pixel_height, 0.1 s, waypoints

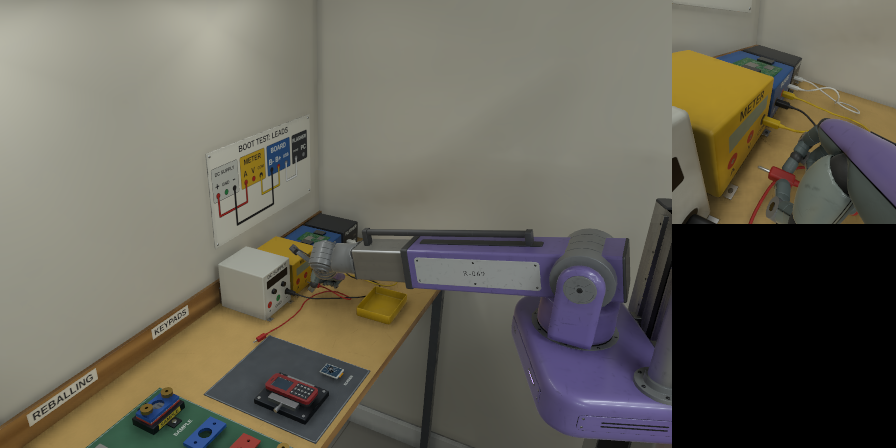R -55 810 1343, -36 91 21, 50 0 86, 0, tips 18 37 104, 19 58 103, 7 33 70, -8 29 64, -17 31 57. Base. Camera 845, 0 41 91, 100 0 0

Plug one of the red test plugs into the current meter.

R312287031500500500501t501503497i501496498m500500499r500500499l501500500 B500500500
